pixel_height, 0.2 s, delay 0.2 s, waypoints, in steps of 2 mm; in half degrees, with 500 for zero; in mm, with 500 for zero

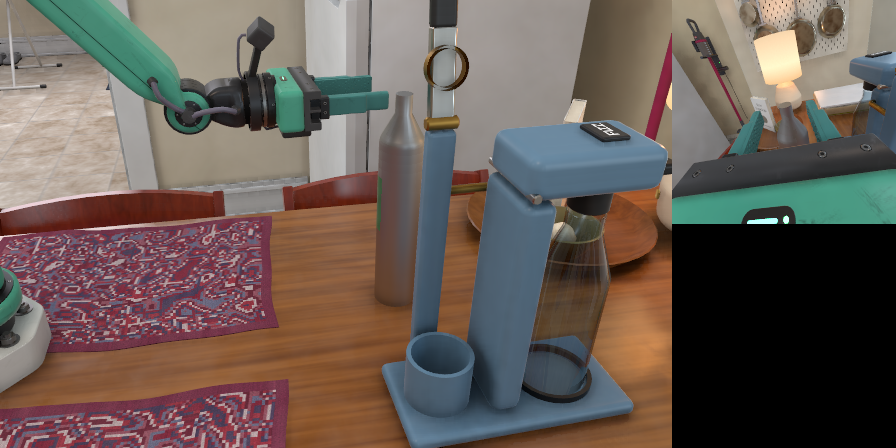R 40 220 720, 97 0 24, 24 0 -97, 60. Camera 1288, 0 49 87, 100 1 0

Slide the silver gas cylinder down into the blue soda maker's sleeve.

R387096530500500501483
